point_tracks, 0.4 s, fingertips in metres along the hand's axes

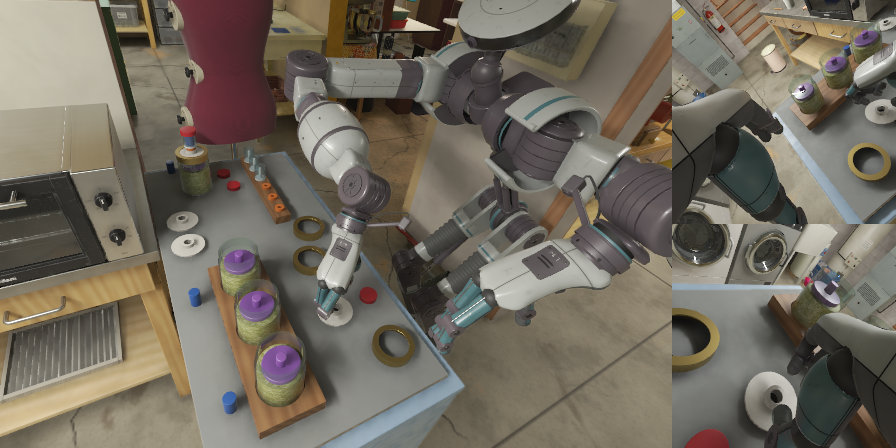R -3 170 767, -11 76 64, -47 53 -71, 26, tips 24 26 133, 25 91 135, 9 54 93. L 216 148 515, -11 76 65, 96 -10 27, 119, tips 22 14 152, 30 -130 154, 6 -130 154. Camera 673, 11 -76 -64
0: (340.6, 263.3, 0.690)
1: (338.6, 294.0, 0.784)
2: (328.6, 308.6, 0.751)
3 thumb: (0.024, 0.026, 0.133)
4 index: (0.025, 0.091, 0.135)
5 middle: (0.009, 0.054, 0.093)
10: (519.5, 269.1, 0.437)
11: (521.8, 316.2, 0.533)
12: (441.2, 332.9, 0.496)
13 thumb: (0.022, 0.014, 0.152)
14 index: (0.030, -0.130, 0.154)
15 middle: (0.006, -0.130, 0.154)

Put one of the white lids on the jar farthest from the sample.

0: (339.1, 272.5, 0.709)
1: (336.7, 302.4, 0.800)
2: (328.2, 315.0, 0.771)
3 thumb: (0.024, 0.031, 0.133)
4 index: (0.025, 0.087, 0.136)
5 middle: (0.009, 0.055, 0.092)
10: (519.3, 269.2, 0.437)
11: (521.6, 316.3, 0.533)
12: (441.0, 333.0, 0.496)
